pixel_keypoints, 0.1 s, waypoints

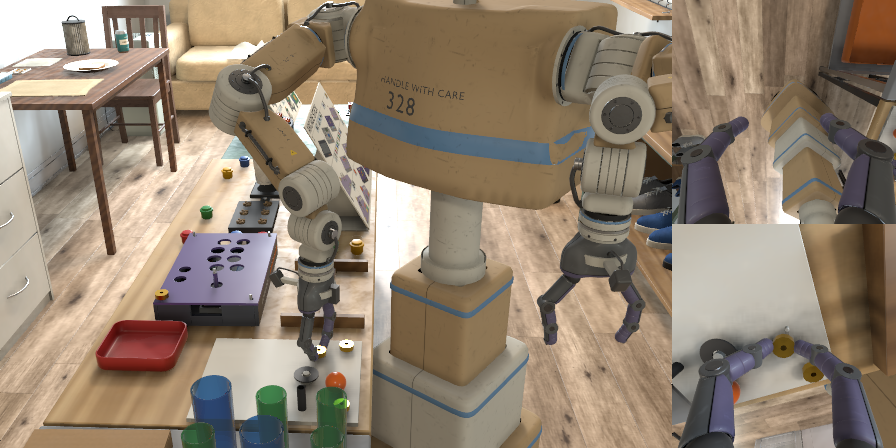R -30 218 1237, 2 91 43, 45 -39 81, 20, tips 0 -19 145, 0 17 146. L 334 146 935, 2 91 42, -100 3 -1, 78, tips 0 48 146, 0 -47 147. Base. Camera 749, -2 -90 -43

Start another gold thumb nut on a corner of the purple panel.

R478576491476672495484660486t500512495i500482493 L760542500710663501786660499t500500500i500499500 B500500501
